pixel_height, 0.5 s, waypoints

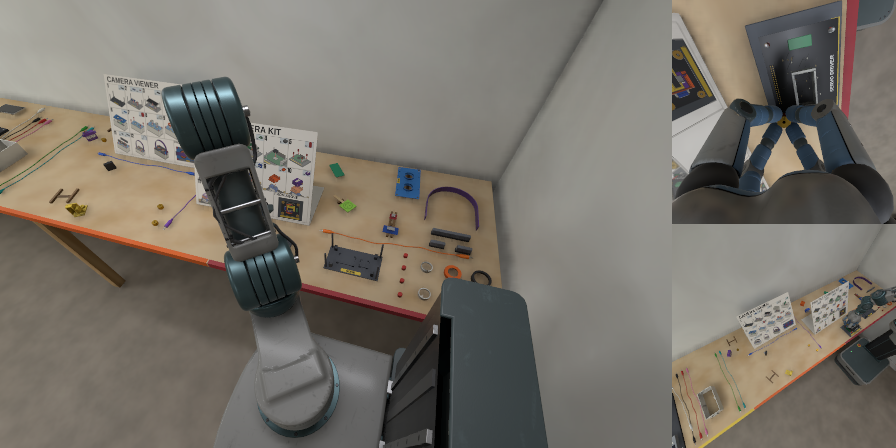R -260 688 553, 0 100 0, -95 0 -32, 14, tips 0 -17 157, 17 0 157, 0 17 157, -17 0 157. Base. Head -74 50. Camera 751, 0 77 64, 100 0 0

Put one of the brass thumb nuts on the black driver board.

R250227063500500500509t500495500i504500500m500504500r495500500 B500500500
